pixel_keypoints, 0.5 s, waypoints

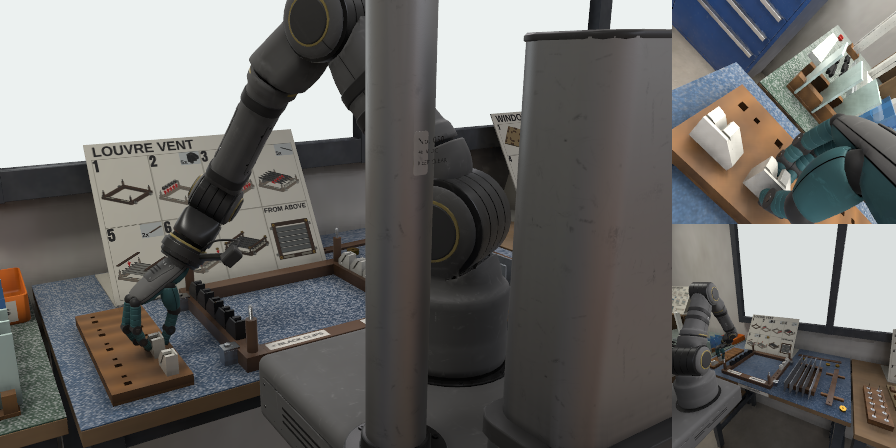R -253 162 881, 1 96 27, -86 15 -49, 10, tips 13 28 104, 18 51 105, 4 52 105. Base. Camera 421, -1 -96 -26

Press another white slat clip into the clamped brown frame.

R326491500341612497327617503t502517494i499489496m500493497 B500500500
